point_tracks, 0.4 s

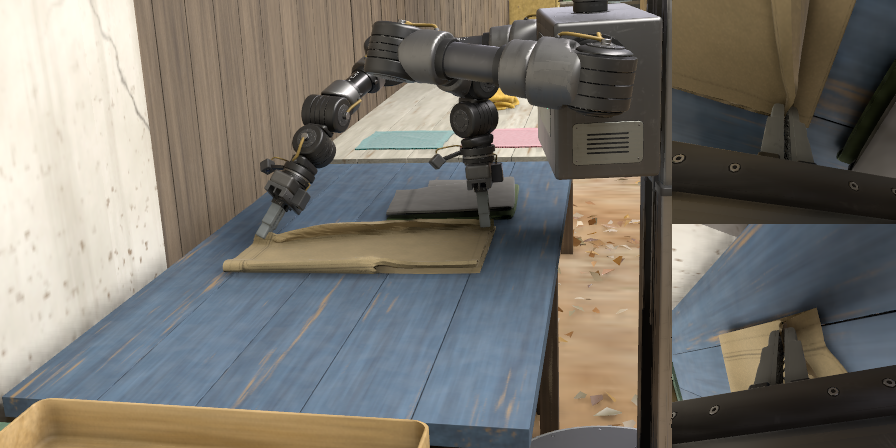R -146 18 1973, -49 86 -16, 27 32 91, 4. L 302 -7 1964, 13 98 17, 21 -19 96, 3. Base. Camera 580, -7 -96 -27
0: (292.3, 181.7, 1.992)
1: (261.1, 230.1, 1.962)
2: (265.1, 233.8, 1.984)
10: (477.8, 161.0, 1.944)
11: (484.5, 218.5, 1.975)
12: (483.7, 220.6, 1.953)
base: (0.000, 0.000, 0.000)

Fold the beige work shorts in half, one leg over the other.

0: (292.4, 181.2, 1.993)
1: (260.3, 229.0, 1.958)
2: (266.8, 234.6, 1.994)
10: (477.8, 161.0, 1.948)
11: (484.6, 217.9, 1.985)
12: (483.6, 221.1, 1.952)
